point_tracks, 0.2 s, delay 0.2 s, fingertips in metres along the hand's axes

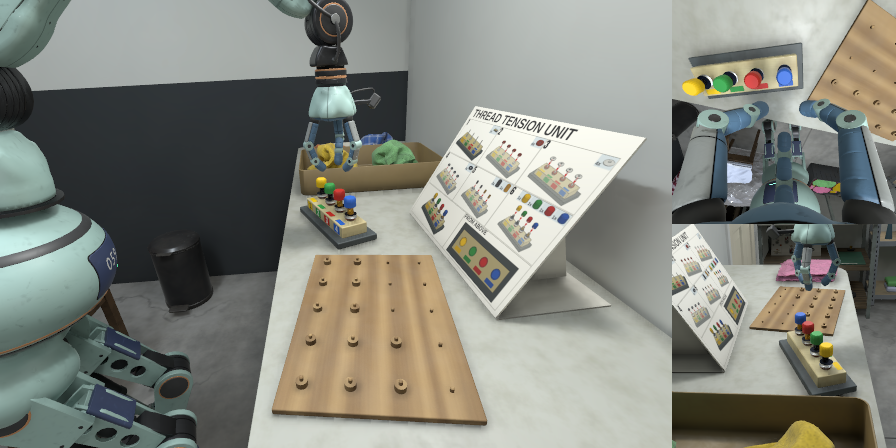R -1 -129 685, 5 90 43, -20 43 -88, 42, tips 0 -28 146, 25 14 147, -25 15 147. Camera 1118, -5 -90 -43
0: (331.3, 100.7, 0.634)
1: (337.4, 157.8, 0.712)
2: (331.6, 165.6, 0.658)
3 thumb: (0.000, -0.028, 0.146)
4 index: (0.025, 0.014, 0.147)
5 middle: (-0.025, 0.015, 0.147)

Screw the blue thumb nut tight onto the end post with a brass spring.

0: (315.7, 88.7, 0.616)
1: (323.3, 148.7, 0.694)
2: (316.2, 155.8, 0.640)
3 thumb: (0.000, -0.029, 0.146)
4 index: (0.025, 0.015, 0.147)
5 middle: (-0.025, 0.014, 0.146)
